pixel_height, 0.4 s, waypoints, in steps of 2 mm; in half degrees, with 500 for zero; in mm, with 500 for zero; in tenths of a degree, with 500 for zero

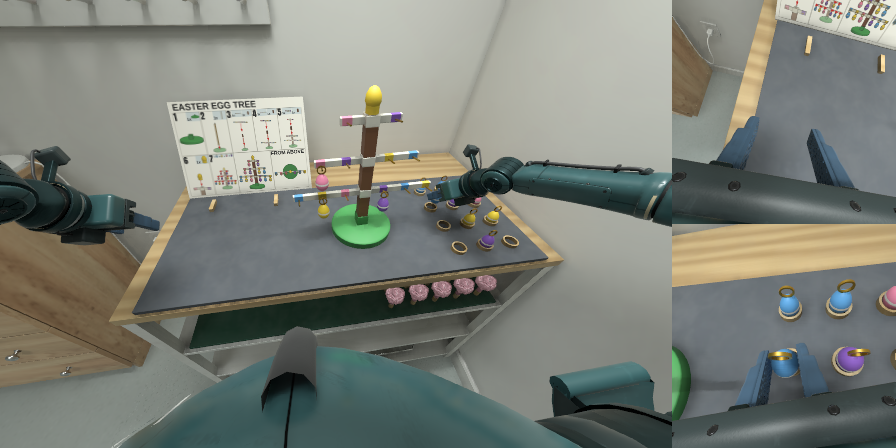R 303 407 542, -22 73 65, 95 0 32, 29. L -399 314 315, -8 82 56, 99 0 13, 56. Base. Camera 1340, 0 70 72, 100 0 0

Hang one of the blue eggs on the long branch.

R452211481500499500471 L134226513
